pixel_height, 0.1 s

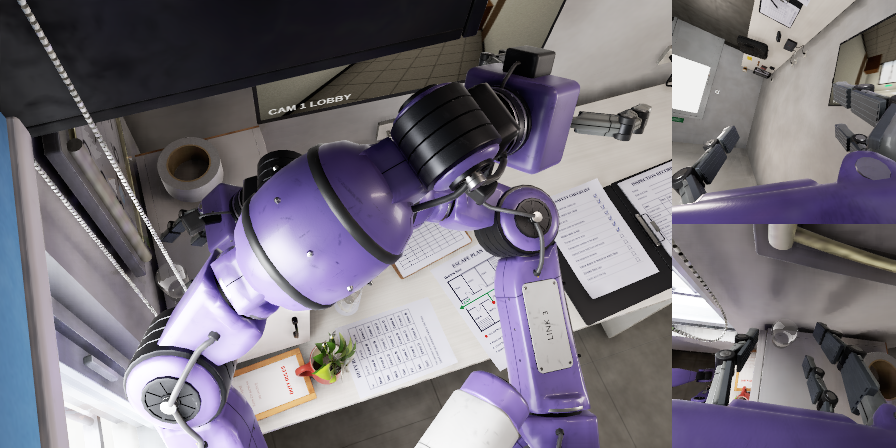R -199 872 354, -63 77 -14, -23 0 97, 74. L 279 507 402, 72 45 53, -70 41 59, 128. Camera 1409, 3 90 44, 100 -4 0

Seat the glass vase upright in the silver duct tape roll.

R188260534500500500500 L577097902
